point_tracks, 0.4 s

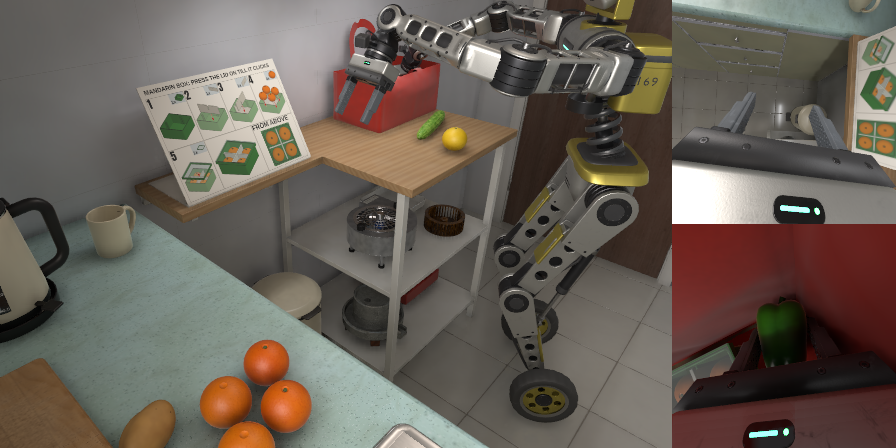R 229 -513 1915, -30 48 82, 84 -28 46, 61. L 37 -245 1095, -42 90 13, -64 -40 66, 75. Base. Camera 632, 0 -86 -51
0: (407.2, 66.9, 1.816)
1: (386.0, 91.6, 1.896)
2: (402.4, 88.4, 1.934)
10: (375.6, 60.9, 1.079)
11: (338.1, 106.8, 1.126)
12: (366.7, 117.7, 1.063)
base: (0.000, 0.000, 0.000)

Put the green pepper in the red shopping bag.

0: (407.0, 70.9, 1.823)
1: (384.7, 95.5, 1.901)
2: (403.3, 91.8, 1.943)
10: (375.6, 61.0, 1.079)
11: (338.1, 106.8, 1.126)
12: (366.7, 117.7, 1.063)
